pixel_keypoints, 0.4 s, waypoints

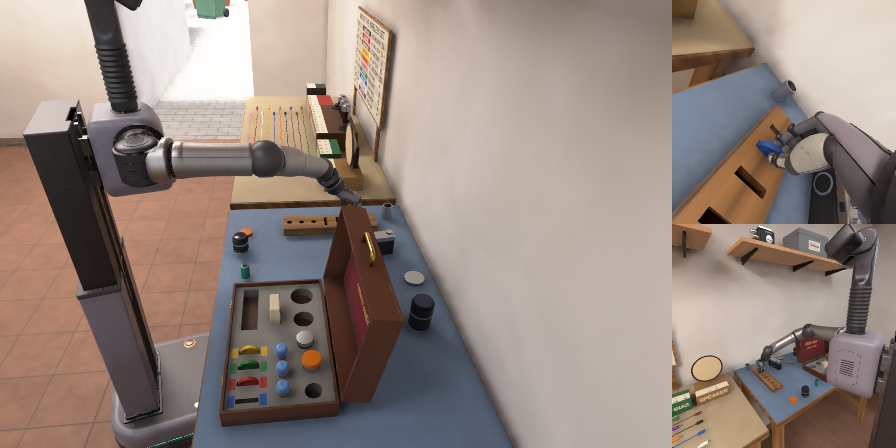R 45 -31 1405, -4 83 55, 99 -4 13, 3, tips 13 31 105, 20 47 106, 5 48 105, -8 35 47. Base. Camera 803, 4 -83 -56

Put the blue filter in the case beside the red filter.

R509421476505471478509470477t502514495i498491497m500495498r500500500 B500500500
